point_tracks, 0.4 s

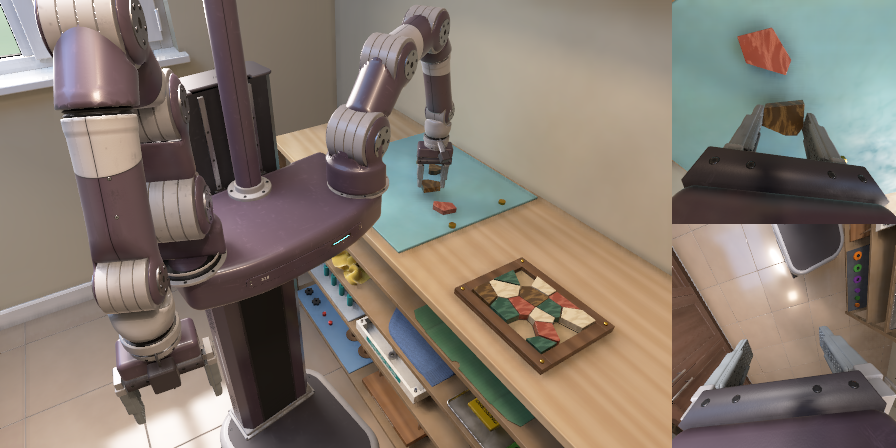R -220 242 645, 3 80 61, 92 -26 30, 94. L 281 -124 1360, 2 80 60, -100 -4 9, 56. Base. Camera 1645, -2 -80 -60
0: (155.0, 340.8, 0.573)
1: (134.9, 411.1, 0.628)
2: (218.1, 381.0, 0.662)
10: (434.5, 144.5, 1.287)
11: (417.1, 180.7, 1.363)
12: (443.1, 181.5, 1.356)
base: (0.000, 0.000, 0.000)

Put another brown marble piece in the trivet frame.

0: (154.8, 340.7, 0.573)
1: (134.7, 411.1, 0.628)
2: (217.9, 381.0, 0.662)
10: (443.7, 148.5, 1.227)
11: (425.9, 185.2, 1.307)
12: (451.4, 188.0, 1.292)
